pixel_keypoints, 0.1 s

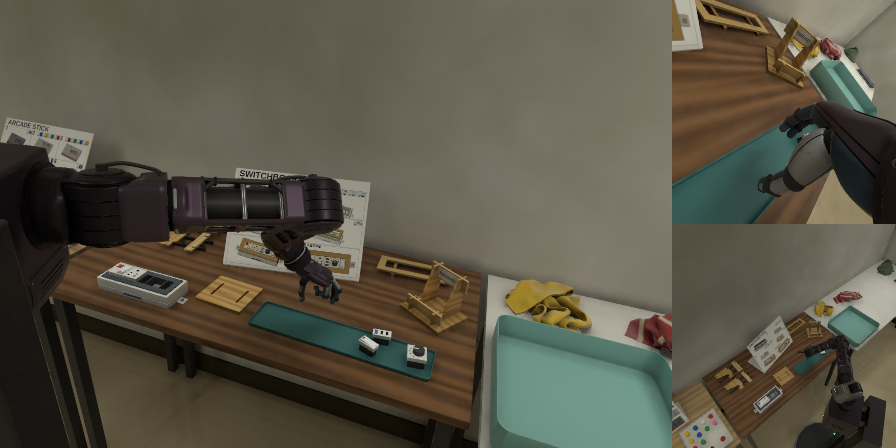R -45 181 1064, -8 89 44, 99 4 10, 61, tips 13 3 104, 20 76 105, 5 76 105, -8 34 55, -18 33 50. Base. Camera 722, 7 -90 -44

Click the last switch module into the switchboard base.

R507558476485617487521627466t500500500i500500500m500500500r500500500l500500500 B500500500
